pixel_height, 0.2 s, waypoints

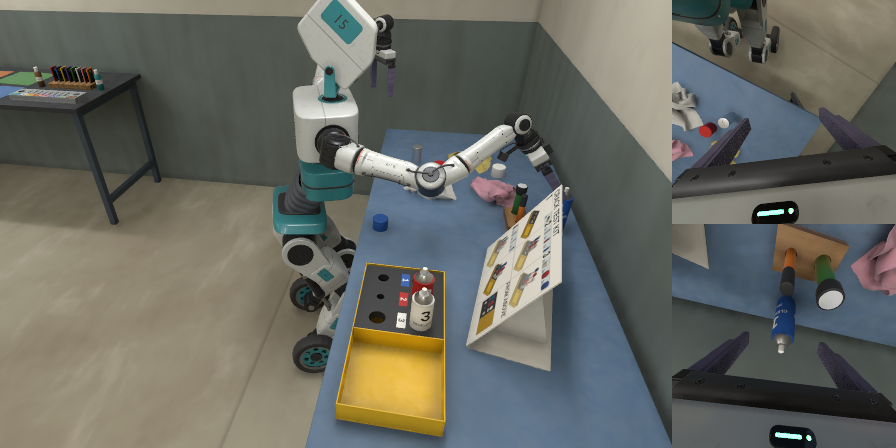R 681 727 1250, 61 79 -4, 7 0 100, 128. L 183 630 1915, 0 100 0, -42 0 91, 128. Base. Camera 888, -1 57 82, 100 1 0

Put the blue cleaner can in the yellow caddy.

R556188150500500500500 L380088258 B500500500
